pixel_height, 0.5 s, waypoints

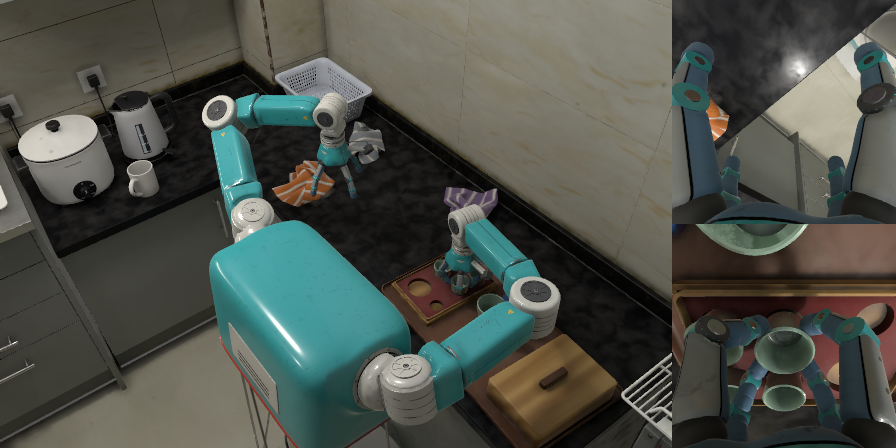R 237 1211 1033, 0 100 0, -97 0 25, 39, tips 0 -26 123, 26 0 123, 0 27 122, -26 0 123. L -69 1017 1233, 0 100 1, 59 1 -81, 126, tips 0 73 123, 73 0 123, 0 -73 123, -73 0 123. Base. Camera 1259, -5 69 72, 100 7 0

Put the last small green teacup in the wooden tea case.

R459283041500500500487t500503499i495500499m500496499r505500499
